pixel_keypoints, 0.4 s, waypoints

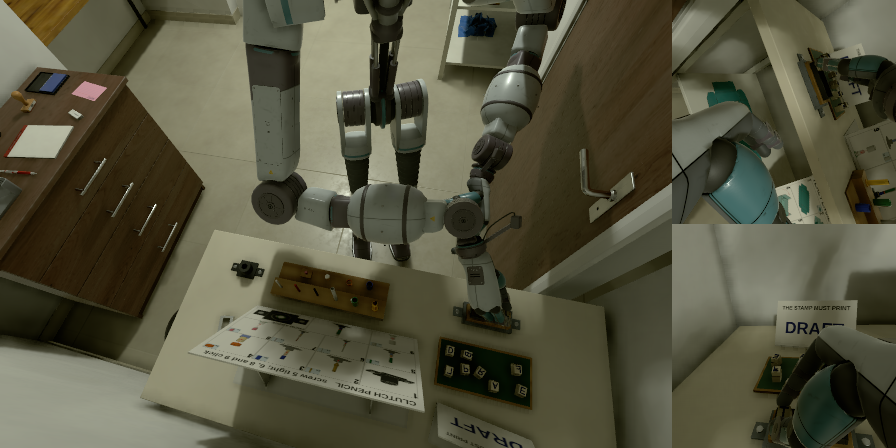R 392 207 792, 62 60 51, -35 79 -51, 4, tips 22 40 153, 24 74 155, 9 56 78. L 308 10 950, -86 50 0, -50 -86 -4, 119, tips 21 14 152, 30 -130 154, 6 -130 154. Base. Camera 890, -10 -45 -89

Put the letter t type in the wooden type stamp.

R647605492668631498667641505t501510497i501490497m500500500 L646472500t500500500i500500500m500500500 B500500500
